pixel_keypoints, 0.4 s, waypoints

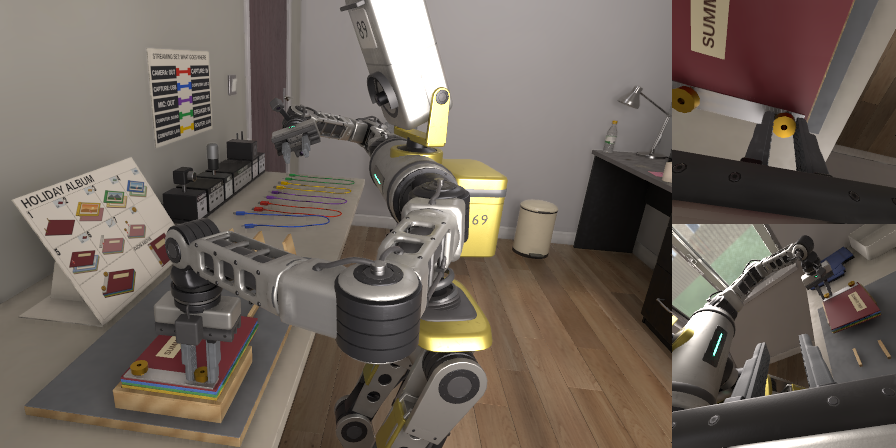R -91 -159 1046, 7 57 -82, -95 30 12, 35. L -202 223 690, -5 94 34, 99 8 -8, 23. Base. Camera 545, 4 -94 -34

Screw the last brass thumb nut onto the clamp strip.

R459364500 L362614499369723491365713509 B500500500
